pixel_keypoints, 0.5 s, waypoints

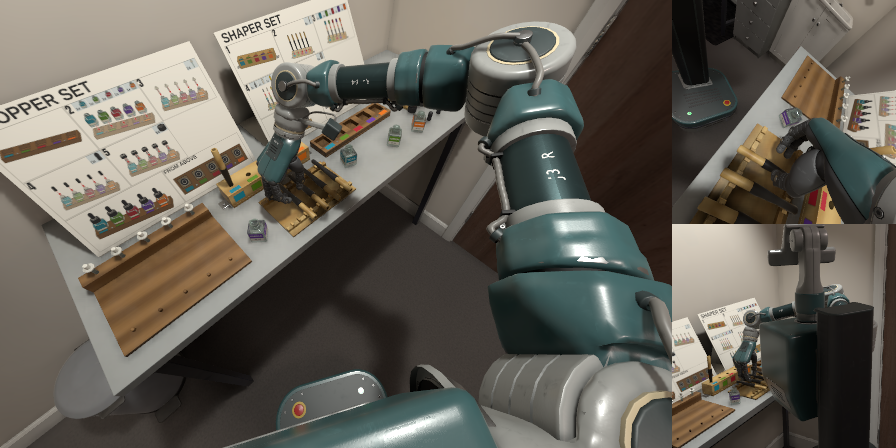R -100 -75 608, 15 45 88, -71 67 -21, 24, tips 15 27 124, 23 67 125, 6 67 125, -10 40 66, -21 39 60. Base. Camera 532, 0 -55 -83

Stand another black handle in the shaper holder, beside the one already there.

R439405519463446516451462519t500502500i500499500m500498500r500500500l501500500 B500500500
